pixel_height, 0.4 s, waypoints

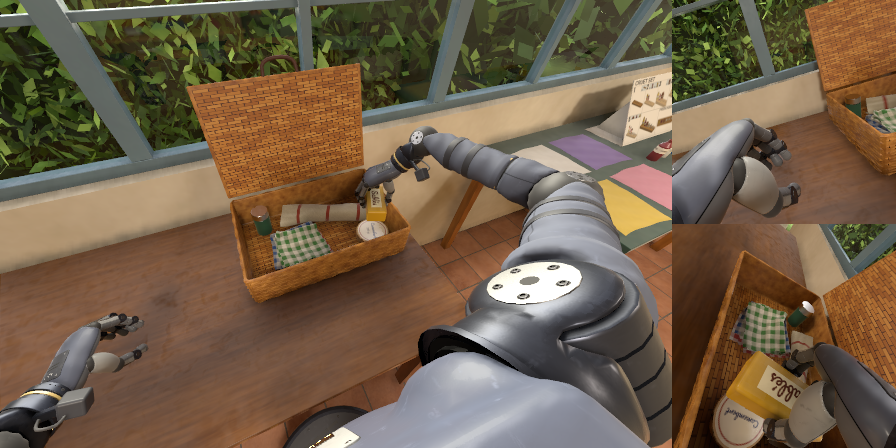R 114 528 563, 0 100 0, -100 0 2, 49, tips 15 12 124, 23 76 125, 6 76 125, -10 43 56, -22 42 51. L -381 509 167, 21 85 48, 47 35 -81, 30, tips 15 -24 124, 21 -70 126, 4 -69 125, -13 -70 122, -27 -72 109. Base. Head -35 48. Camera 701, 0 74 67, 100 0 0

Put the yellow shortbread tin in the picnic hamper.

R344213131500457500485t502531494i499486497m499485496r500500500l500500500 L136336192500500500501t500500500i500500500m500500500r500500500l500500500 B500500500 E501500
